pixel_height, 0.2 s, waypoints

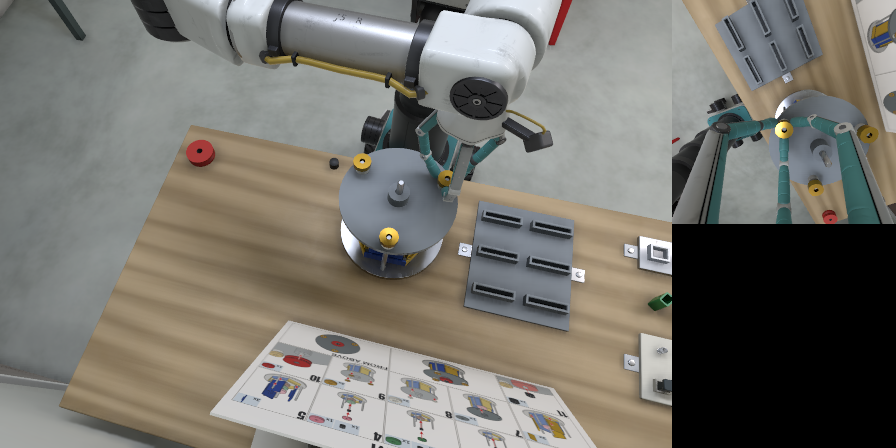R 149 589 337, 0 100 0, -94 0 -33, 22, tips 0 -17 199, 15 8 199, -15 9 200. Camera 738, -3 91 41, 100 3 0

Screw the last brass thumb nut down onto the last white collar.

R446178148500575500485t500510497i489494496m512492496
